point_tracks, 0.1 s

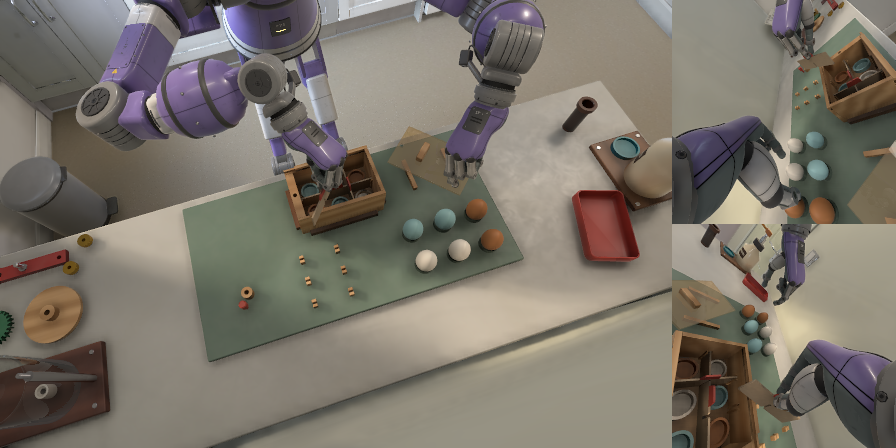R -20 -75 736, -2 67 74, 89 36 -30, 0, tips 15 38 125, 16 52 126, 6 44 69, -10 41 61. L 245 -101 733, 27 55 79, 67 -69 26, 30, tips 15 -16 124, 15 -78 125, 6 -44 74, -10 -40 66. Base. Camera 825, -4 -39 -92
0: (324.6, 131.0, 0.647)
1: (320.1, 182.3, 0.739)
2: (329.3, 185.7, 0.734)
3: (0.015, 0.038, 0.125)
4: (0.016, 0.052, 0.126)
5: (0.006, 0.044, 0.069)
6: (-0.010, 0.041, 0.061)
10: (463.7, 122.1, 0.638)
11: (471.5, 161.5, 0.739)
12: (456.2, 178.8, 0.726)
13: (0.015, -0.016, 0.124)
14: (0.015, -0.078, 0.125)
15: (0.006, -0.044, 0.074)
16: (-0.010, -0.040, 0.066)
base: (0.000, 0.000, 0.000)

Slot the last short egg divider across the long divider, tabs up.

0: (317.7, 118.5, 0.657)
1: (317.2, 171.2, 0.749)
2: (326.9, 173.1, 0.745)
3: (0.015, 0.043, 0.123)
4: (0.017, 0.047, 0.124)
5: (0.006, 0.044, 0.070)
6: (-0.010, 0.040, 0.062)
10: (463.7, 122.0, 0.638)
11: (471.6, 161.4, 0.739)
12: (456.2, 178.7, 0.726)
16: (-0.010, -0.041, 0.066)
